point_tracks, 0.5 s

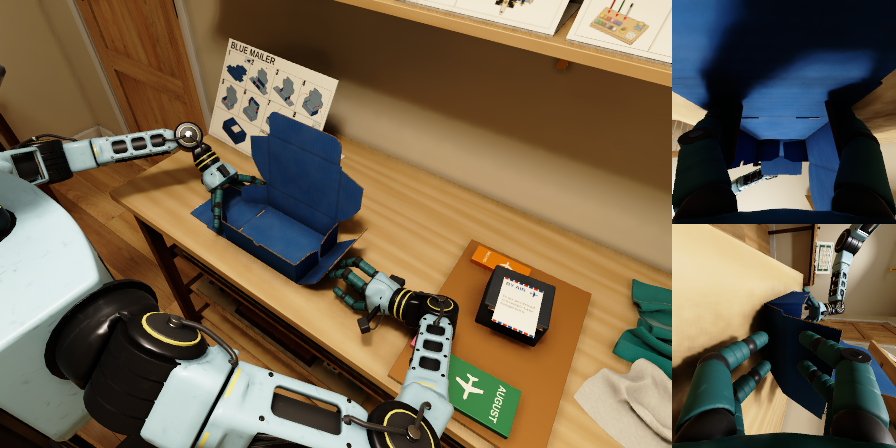R 13 114 837, -77 -26 59, -19 -78 -59, 31, tips 19 -24 131, 19 24 131, -19 23 131, -19 -24 131. L -238 -38 1025, 56 79 23, 59 -58 56, 112, tips 19 62 133, 19 -68 130, -19 -93 114, -19 90 116. Base. Camera 743, 2 -69 -72
0: (389.2, 297.6, 0.766)
1: (343.1, 285.2, 0.852)
2: (338.7, 268.2, 0.821)
3: (0.019, -0.024, 0.131)
4: (0.019, 0.024, 0.131)
5: (-0.019, 0.023, 0.131)
6: (-0.019, -0.024, 0.131)
10: (213.8, 170.2, 0.997)
11: (260.8, 194.7, 1.062)
12: (224.1, 223.2, 0.988)
13: (0.019, 0.062, 0.133)
14: (0.019, -0.068, 0.130)
15: (-0.019, -0.093, 0.114)
16: (-0.019, 0.090, 0.116)
base: (0.000, 0.000, 0.000)

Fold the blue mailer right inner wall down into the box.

0: (363.1, 277.8, 0.776)
1: (320.5, 267.3, 0.863)
2: (315.2, 248.2, 0.830)
3: (0.019, -0.026, 0.131)
4: (0.019, 0.026, 0.131)
5: (-0.019, 0.026, 0.131)
6: (-0.019, -0.026, 0.131)
10: (214.8, 172.5, 1.002)
11: (259.6, 198.8, 1.062)
12: (226.3, 223.9, 0.994)
13: (0.021, 0.055, 0.135)
14: (0.019, -0.066, 0.131)
